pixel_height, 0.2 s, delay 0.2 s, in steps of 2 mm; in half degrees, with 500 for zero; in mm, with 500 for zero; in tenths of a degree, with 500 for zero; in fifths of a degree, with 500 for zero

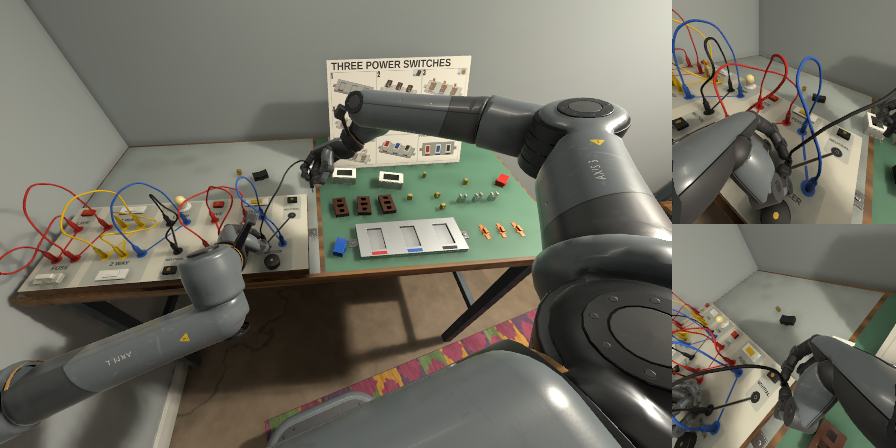R -66 434 502, -42 61 -67, -58 38 72, 0, tips 17 34 107, 25 56 108, 6 45 63, -14 43 57. L -169 469 346, 46 74 50, 82 -13 -56, 0, tips 15 -34 109, 25 -54 108, 6 -45 63, -14 -43 57. Base. Head -20 50. Camera 1336, 0 77 64, 100 0 0

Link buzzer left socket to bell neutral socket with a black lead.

R309182451t501503499i500496497m500500500r500499501 L260238435494500507503t500504500i500496500m500500500r500500500 B500500500
